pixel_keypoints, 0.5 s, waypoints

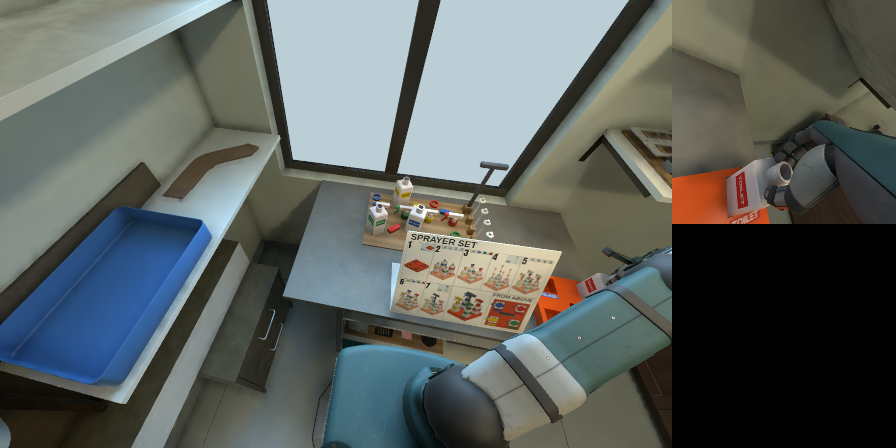R 863 171 772, 4 64 77, 88 -39 27, 31, tips 14 23 124, 24 69 125, 6 70 125. Base. Camera 855, 0 -61 -79

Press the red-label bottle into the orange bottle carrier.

R809553511770587512777579506t501508499i499496500m500496499 B500500500
